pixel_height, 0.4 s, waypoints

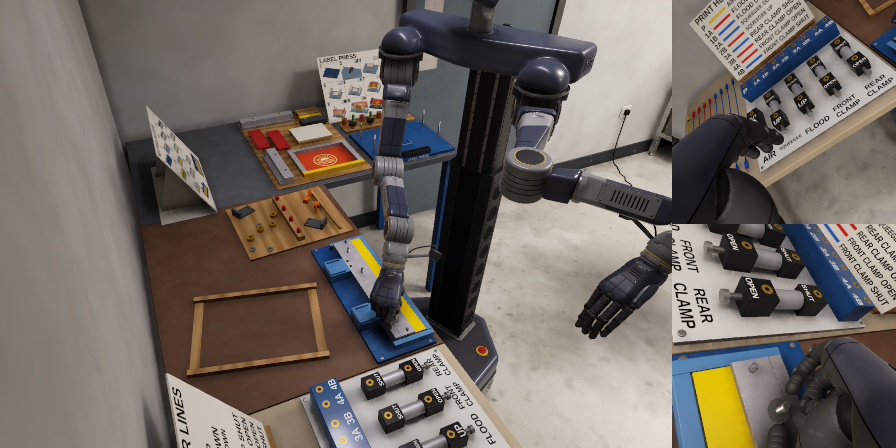R 142 975 880, 8 100 -5, -37 -2 -93, 17, tips 17 24 107, 17 70 108, 6 43 74, -10 41 66, -21 39 59. L 530 740 676, 0 100 0, 91 0 42, 96, tips 15 12 123, 21 -106 124, 4 -106 125, -13 -107 122, -28 -104 102. Base. Camera 1014, -1 60 80, 100 1 0

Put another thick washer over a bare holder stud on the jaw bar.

R385308068500500500501t500500500i500501500m500500500r500500500l500500500 L603314273 B501500500
